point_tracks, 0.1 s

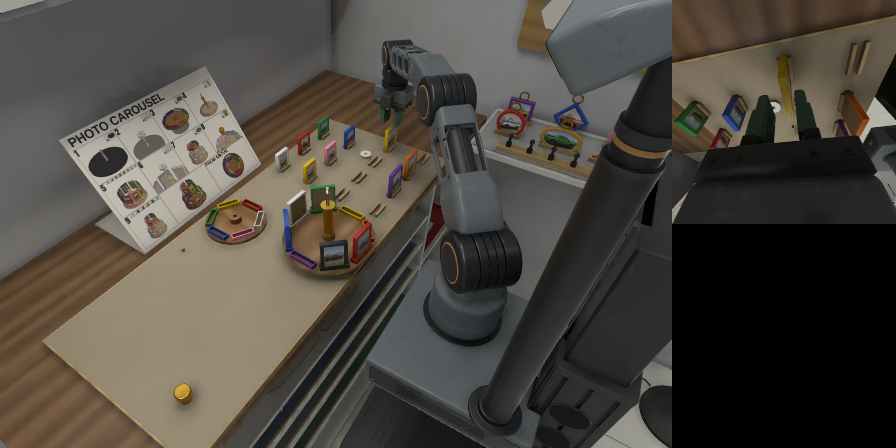R 158 -299 1270, 0 72 69, 83 39 -40, 27. Base. Camera 770, -1 -72 -69
0: (394.2, 78.6, 1.187)
1: (383.2, 115.9, 1.280)
2: (397.7, 120.7, 1.261)
base: (0.000, 0.000, 0.000)

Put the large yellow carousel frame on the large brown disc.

0: (394.8, 84.8, 1.198)
1: (383.9, 121.3, 1.291)
2: (398.3, 126.1, 1.272)
